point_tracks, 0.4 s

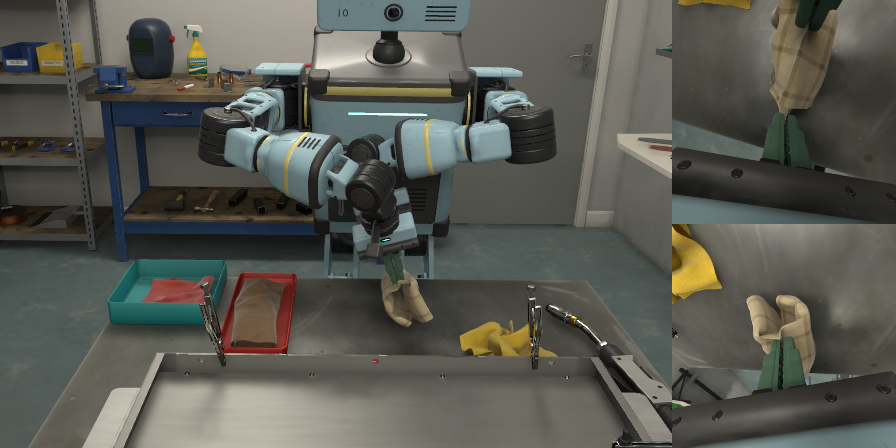R 115 97 1282, 27 78 57, -96 24 12, 2. L 119 57 1385, 26 95 14, -96 25 13, 3. Base. Camera 659, 1 -93 -36
0: (381.4, 225.0, 1.213)
1: (401.6, 273.1, 1.280)
2: (390.2, 275.8, 1.283)
10: (378.3, 194.3, 1.368)
11: (387.9, 252.2, 1.386)
12: (398.8, 249.5, 1.383)
base: (0.000, 0.000, 0.000)

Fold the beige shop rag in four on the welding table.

0: (352.5, 241.6, 1.227)
1: (378.8, 286.5, 1.292)
2: (368.8, 289.8, 1.295)
10: (352.5, 208.7, 1.381)
11: (366.5, 265.2, 1.399)
12: (378.1, 261.4, 1.395)
